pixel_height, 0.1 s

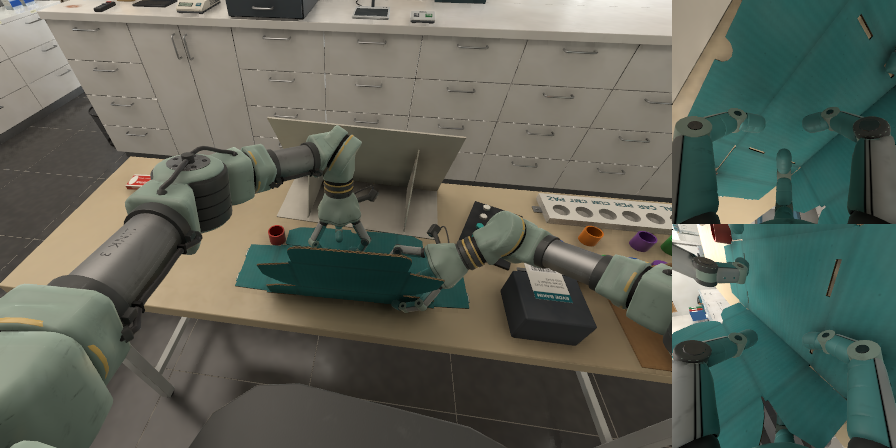R 119 574 386, -81 59 -3, 53 70 -48, 61, tips 0 -42 144, 29 15 143, -35 22 144. L 8 578 487, 2 98 -20, 88 -11 -46, 45, tips 0 30 133, 26 -15 133, -26 -15 133. Base. Camera 611, 0 71 70, 100 0 0

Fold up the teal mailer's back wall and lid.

R391289025497499502520t500500501i524523501m501498500 L339248031500500500499t500500500i500500500m500500500 B500500500
